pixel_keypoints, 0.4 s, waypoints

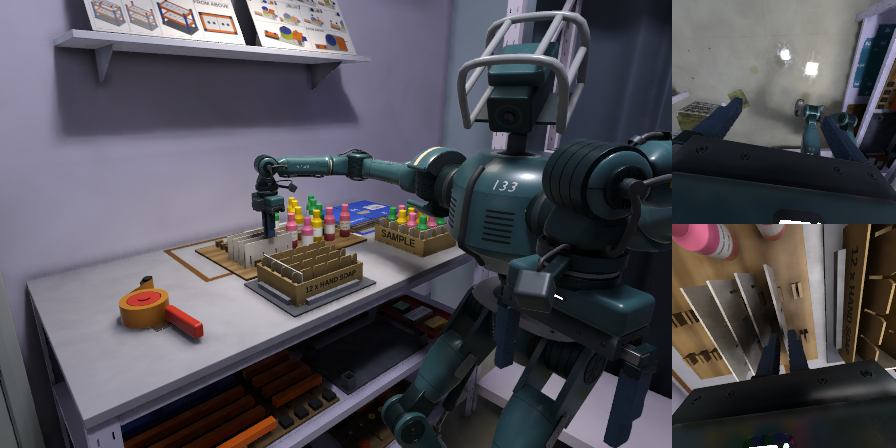R -208 26 1286, 0 95 30, 69 22 -69, 13. L 215 162 406, 0 96 29, -46 -26 85, 110. Base. Camera 512, 0 -96 -29

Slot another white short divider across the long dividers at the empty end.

R431469508 L737576500 B500500500
